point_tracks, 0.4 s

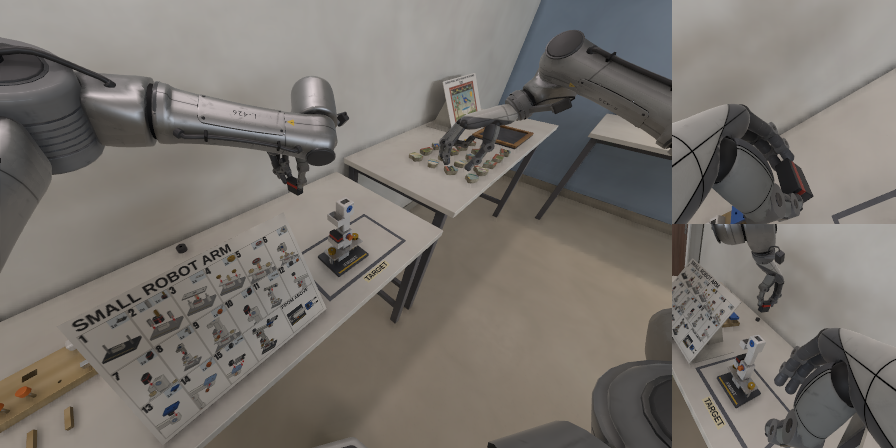R 307 -156 604, -23 82 53, -93 -34 12, 38, tips 14 23 134, 25 78 135, 7 77 136, -11 43 72. L -110 -113 626, 0 74 68, 75 45 -49, 35, tips 14 -25 134, 26 -76 135, 7 -76 135, -12 -47 60. Base. Camera 633, 0 -75 -66
0: (484.0, 109.8, 0.540)
1: (469.0, 164.4, 0.600)
2: (446.0, 157.3, 0.607)
3: (0.014, 0.023, 0.134)
4: (0.025, 0.078, 0.135)
5: (0.007, 0.077, 0.136)
6: (-0.011, 0.043, 0.072)
10: (286.3, 134.1, 0.544)
11: (299.8, 183.6, 0.612)
12: (285.7, 175.9, 0.639)
13: (0.014, -0.025, 0.134)
14: (0.026, -0.076, 0.135)
15: (0.007, -0.076, 0.135)
16: (-0.012, -0.047, 0.060)
base: (0.000, 0.000, 0.000)

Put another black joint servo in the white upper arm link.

0: (484.1, 109.8, 0.541)
1: (469.0, 164.4, 0.600)
2: (446.1, 157.3, 0.607)
5: (0.007, 0.078, 0.136)
6: (-0.011, 0.043, 0.071)
10: (327.4, 136.0, 0.534)
11: (334.2, 185.3, 0.604)
12: (323.9, 178.8, 0.627)
13: (0.015, -0.041, 0.130)
14: (0.024, -0.069, 0.134)
15: (0.007, -0.068, 0.133)
